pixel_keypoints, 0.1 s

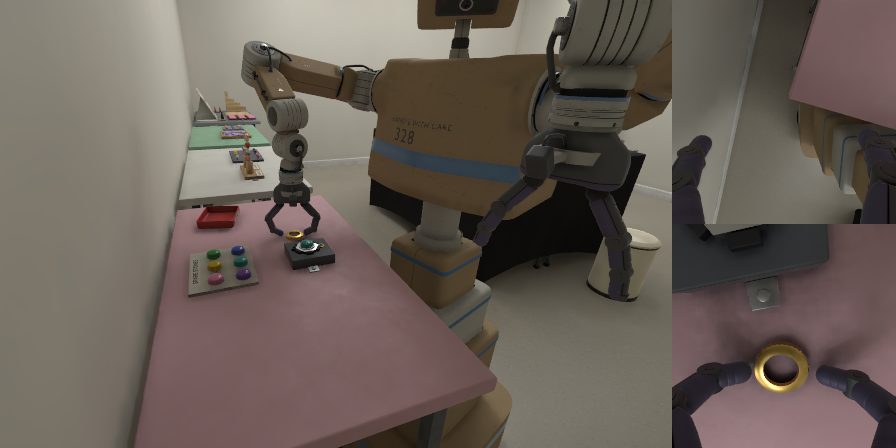R -113 29 893, -1 91 41, -99 4 -12, 52, tips 0 -35 132, 0 34 133. L 240 40 389, -1 91 41, -63 -32 71, 126, tips 0 75 146, 0 -74 147. Base. Camera 397, 1 -91 -41

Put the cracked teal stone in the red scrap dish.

R455438489470502490442503489t500499500i500501500 L734396501645517500780592500 B500500500
